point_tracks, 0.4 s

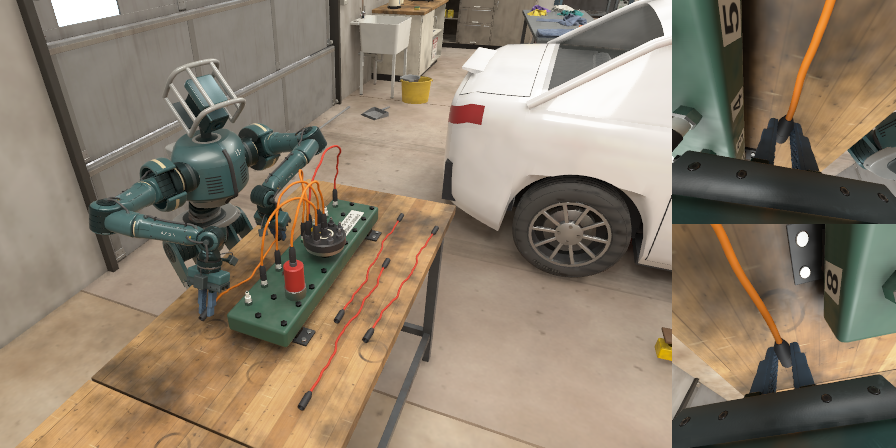R -362 242 1355, -12 97 22, 91 19 -36, 18. L -194 41 1674, 17 61 77, -91 -20 35, 18. Base. Camera 990, -2 -85 -53
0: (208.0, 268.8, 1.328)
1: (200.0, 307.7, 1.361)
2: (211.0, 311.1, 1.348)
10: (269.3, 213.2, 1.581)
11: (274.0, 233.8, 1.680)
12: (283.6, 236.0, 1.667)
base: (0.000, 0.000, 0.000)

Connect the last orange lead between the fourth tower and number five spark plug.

0: (206.3, 264.7, 1.325)
1: (205.0, 303.9, 1.362)
2: (210.1, 305.8, 1.353)
10: (268.6, 198.9, 1.581)
11: (273.8, 225.1, 1.665)
12: (278.8, 226.2, 1.657)
